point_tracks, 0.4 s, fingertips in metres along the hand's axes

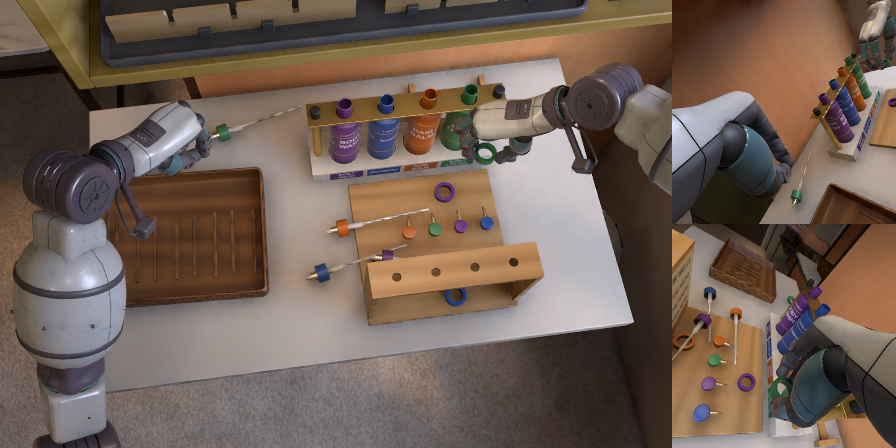R 265 -127 1146, -2 31 95, -96 -27 7, 30, tips 21 32 153, 30 81 155, 6 83 154. L -214 -117 1026, 18 8 98, -54 84 3, 0, tips 18 -47 149, 26 -58 153, 9 -55 81. Base. Camera 1195, 0 -34 -94
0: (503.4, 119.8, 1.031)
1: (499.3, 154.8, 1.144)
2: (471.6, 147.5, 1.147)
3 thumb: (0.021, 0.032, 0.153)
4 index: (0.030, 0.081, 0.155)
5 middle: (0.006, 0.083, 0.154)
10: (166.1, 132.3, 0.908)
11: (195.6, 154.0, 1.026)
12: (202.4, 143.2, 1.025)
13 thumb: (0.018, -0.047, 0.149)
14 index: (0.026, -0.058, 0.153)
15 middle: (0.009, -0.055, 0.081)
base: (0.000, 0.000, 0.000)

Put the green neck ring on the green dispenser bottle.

0: (502.1, 69.6, 0.965)
1: (492.7, 111.7, 1.078)
2: (473.6, 102.2, 1.082)
3 thumb: (0.023, 0.046, 0.150)
4 index: (0.029, 0.069, 0.152)
5 middle: (0.006, 0.078, 0.153)
10: (166.2, 132.2, 0.908)
11: (195.6, 154.0, 1.026)
12: (202.5, 143.0, 1.025)
13 thumb: (0.019, -0.040, 0.151)
14 index: (0.027, -0.067, 0.156)
15 middle: (0.009, -0.056, 0.076)
